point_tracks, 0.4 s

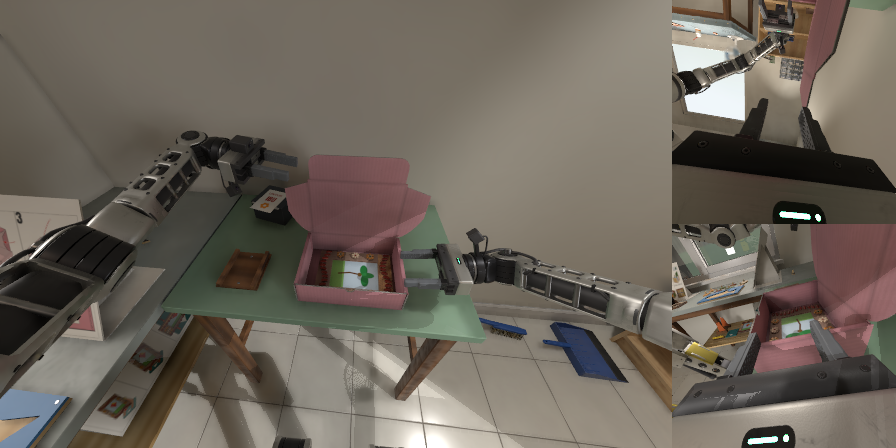R 168 103 525, -98 4 17, 11 -66 75, 70. L -102 -118 472, 97 22 -8, 22 -71 67, 44. Base. Head 4 41. Camera 506, 0 -75 -66
0: (462.0, 267.0, 0.505)
1: (409.3, 283.6, 0.491)
2: (404.2, 252.7, 0.559)
10: (233.5, 155.9, 0.482)
11: (291.9, 159.2, 0.494)
12: (280.8, 175.7, 0.451)
base: (0.000, 0.000, 0.000)
head: (0.069, 0.719)

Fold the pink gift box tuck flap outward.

0: (462.1, 268.3, 0.506)
1: (409.6, 285.4, 0.494)
2: (404.4, 254.4, 0.562)
10: (239.5, 156.6, 0.504)
11: (295.3, 153.3, 0.519)
12: (287.9, 165.7, 0.470)
